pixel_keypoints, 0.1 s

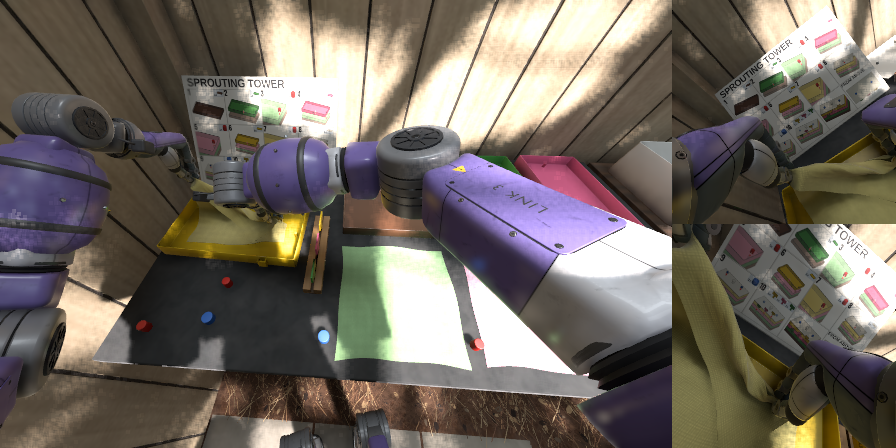R -174 -25 600, 1 63 78, 11 -77 63, 2, tips 15 30 124, 21 45 124, 5 48 125, -12 47 122. L -339 -113 523, 0 57 82, -11 82 -56, 0, tips 13 -41 125, 21 -53 126, 4 -48 124, -13 -48 121. Base. Camera 483, 0 -63 -78

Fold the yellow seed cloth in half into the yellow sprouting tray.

R422432500433487504435482496t501510498i499495498m500498499r500500500 L326358525356431521359422520t503487496i499510497m500500500r500499500 B500500500
